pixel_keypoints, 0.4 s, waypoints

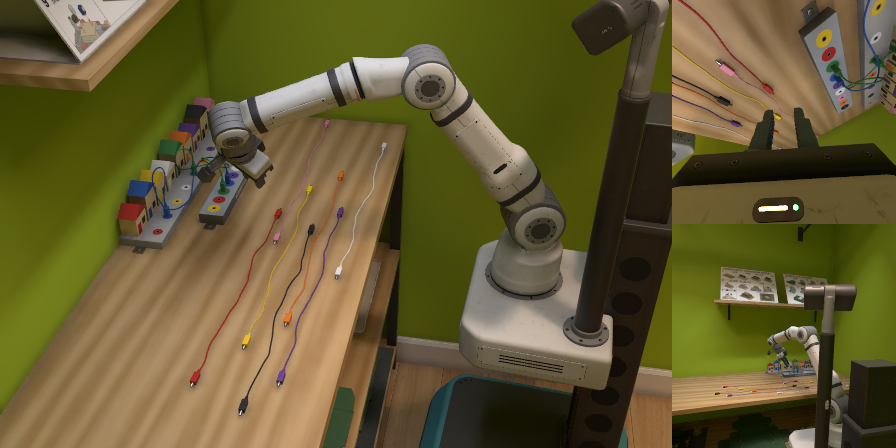R -171 -97 1796, 12 39 91, -76 -56 34, 25. Base. Camera 1080, -1 -82 -57

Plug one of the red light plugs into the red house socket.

R415458518441467522422462519 B500500500
